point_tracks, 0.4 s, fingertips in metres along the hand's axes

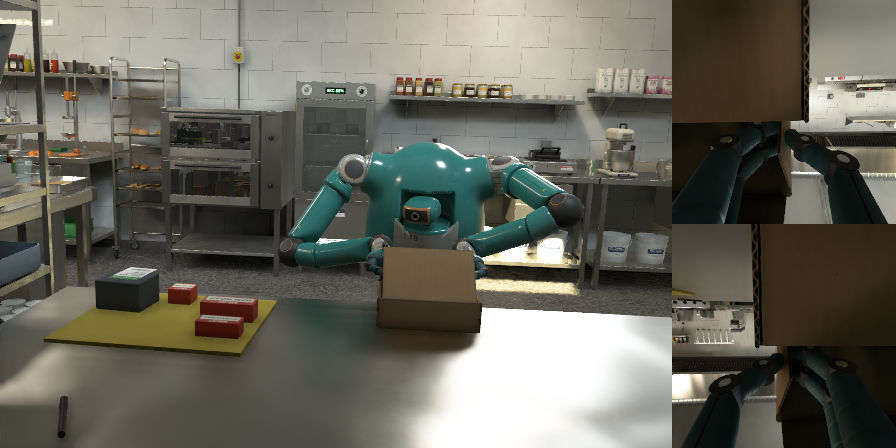R 128 126 1670, -1 25 -97, 99 10 1, 0, tips 0 -7 145, 12 9 148, -12 6 145. L 340 135 1658, -14 25 -96, 99 -3 -15, 0, tips 0 8 145, 12 -9 147, -12 -5 145. Base. Camera 530, 3 -98 -18
0: (382.2, 258.0, 1.786)
1: (381.0, 271.8, 1.670)
2: (388.8, 272.5, 1.670)
3 thumb: (0.000, -0.007, 0.145)
4 index: (0.012, 0.009, 0.148)
5 middle: (-0.012, 0.006, 0.145)
10: (465.7, 261.7, 1.773)
11: (472.4, 276.0, 1.657)
12: (464.4, 276.2, 1.660)
13 thumb: (0.000, 0.008, 0.145)
14 index: (0.012, -0.009, 0.147)
15 middle: (-0.012, -0.005, 0.145)
base: (0.000, 0.000, 0.000)

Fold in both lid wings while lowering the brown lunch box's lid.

0: (382.7, 261.0, 1.787)
1: (381.6, 274.7, 1.671)
2: (389.3, 275.6, 1.671)
3 thumb: (0.000, 0.008, 0.138)
4 index: (0.012, -0.007, 0.139)
5 middle: (-0.012, 0.001, 0.143)
10: (464.4, 263.5, 1.774)
11: (470.8, 277.7, 1.657)
12: (462.8, 277.9, 1.660)
13 thumb: (0.000, -0.007, 0.137)
14 index: (0.012, 0.005, 0.140)
15 middle: (-0.012, 0.001, 0.142)
